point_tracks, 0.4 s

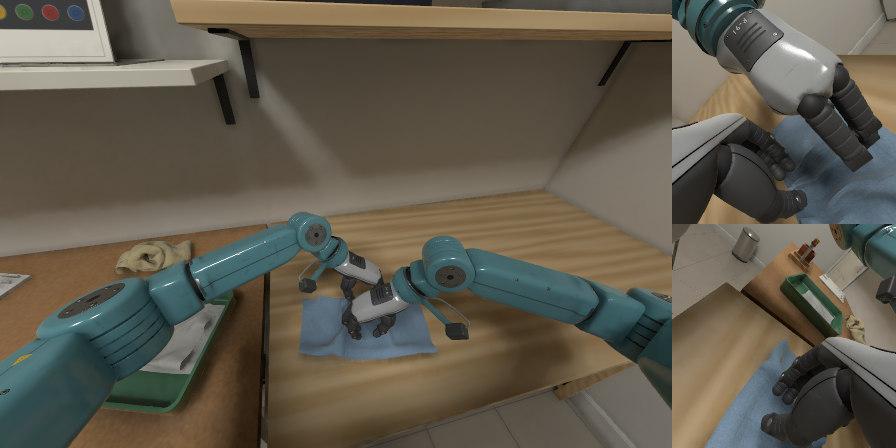R 65 222 460, -2 79 62, -100 -2 -1, 23, tips 15 28 125, 21 66 125, 4 66 125. L 58 172 522, 2 79 62, -100 4 -1, 23, tips 15 -28 124, 21 -66 125, 4 -66 125. Base. Head -12 38. Camera 500, 0 -79 -62
0: (373.8, 297.0, 0.386)
1: (376.8, 331.4, 0.460)
2: (356.1, 331.0, 0.460)
3: (0.015, 0.028, 0.125)
4: (0.021, 0.066, 0.125)
5: (0.004, 0.066, 0.125)
10: (362.7, 261.7, 0.448)
11: (350.8, 297.1, 0.522)
12: (369.2, 296.3, 0.522)
13: (0.015, -0.028, 0.124)
14: (0.021, -0.066, 0.125)
15: (0.004, -0.066, 0.125)
base: (0.000, 0.000, 0.000)
head: (-0.209, 0.664)

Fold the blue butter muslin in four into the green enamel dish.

0: (386.4, 284.9, 0.379)
1: (387.6, 322.4, 0.452)
2: (366.1, 320.2, 0.455)
10: (354.5, 255.5, 0.432)
11: (343.5, 293.6, 0.504)
12: (362.2, 291.2, 0.508)
15: (0.004, -0.066, 0.126)
head: (-0.212, 0.664)
